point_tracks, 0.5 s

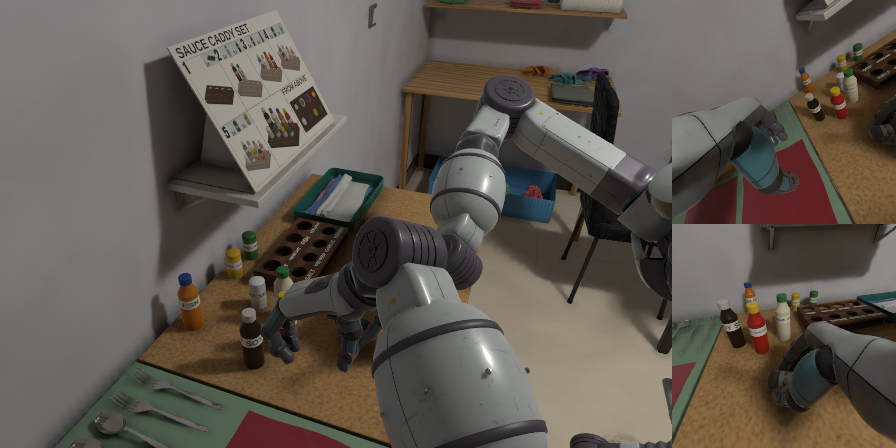R 36 220 1010, -41 90 13, -67 -40 62, 30, tips 21 33 153, 29 81 154, 5 84 154. L -28 191 738, 0 85 53, 94 18 -29, 61, tips 21 -17 153, 30 -99 155, 6 -99 155. Base. Camera 768, 0 -85 -53
0: (377.9, 278.8, 0.994)
1: (361.3, 337.6, 0.994)
2: (344.4, 324.5, 1.025)
3: (0.021, 0.033, 0.153)
4: (0.029, 0.081, 0.154)
5: (0.005, 0.084, 0.154)
10: (314.2, 288.9, 0.674)
11: (342.0, 358.6, 0.726)
12: (291.2, 344.4, 0.750)
13: (0.021, -0.017, 0.153)
14: (0.030, -0.099, 0.155)
15: (0.006, -0.099, 0.155)
base: (0.000, 0.000, 0.000)

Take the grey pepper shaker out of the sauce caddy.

0: (377.6, 281.1, 0.997)
1: (358.6, 337.8, 1.002)
2: (346.8, 328.6, 1.024)
3: (0.022, 0.049, 0.149)
4: (0.029, 0.070, 0.151)
5: (0.006, 0.078, 0.152)
10: (314.1, 289.0, 0.674)
11: (342.0, 358.7, 0.726)
12: (291.2, 344.5, 0.750)
